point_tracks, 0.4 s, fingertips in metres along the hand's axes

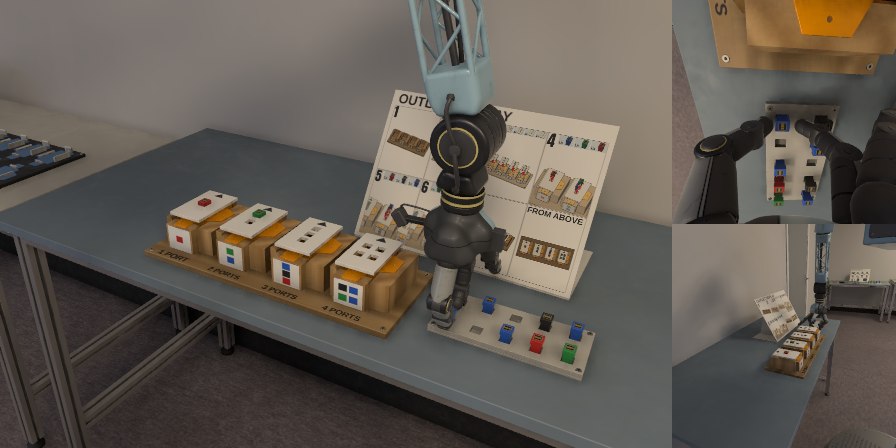R 178 127 937, 1 87 50, 49 -44 75, 29, tips 0 -27 176, 30 122 159, 0 25 178, -30 123 159. Camera 577, 1 -89 -46
0: (457.1, 238.6, 0.877)
1: (444.7, 313.7, 0.918)
2: (455.8, 296.8, 0.955)
3 thumb: (0.000, -0.027, 0.176)
4 index: (0.030, 0.122, 0.159)
5 middle: (0.000, 0.025, 0.178)
6 ring: (-0.030, 0.123, 0.159)

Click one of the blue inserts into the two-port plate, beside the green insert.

0: (457.0, 238.6, 0.877)
1: (446.1, 311.5, 0.923)
2: (454.4, 298.8, 0.950)
3 thumb: (0.000, -0.021, 0.176)
4 index: (0.030, 0.124, 0.157)
5 middle: (0.000, 0.018, 0.178)
6 ring: (-0.030, 0.125, 0.157)
